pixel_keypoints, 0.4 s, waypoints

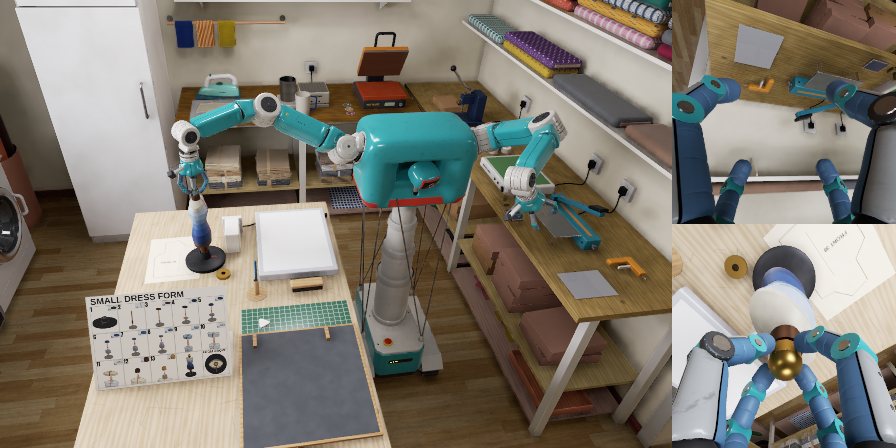R -483 -115 1697, -3 80 60, -27 -58 77, 24, tips 0 -18 122, 19 0 123, 0 19 123, -18 0 122. L 633 -34 1564, 52 44 73, -84 12 52, 84, tips 0 48 123, 49 0 123, 0 -49 123, -49 0 123. Base. Camera 1257, 4 -80 -60

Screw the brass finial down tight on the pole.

R354402499365452503353443496t500493500i507500499m500508500r492500501 L689455500680486502718479498i500500500m500500500r500500500 B500500500
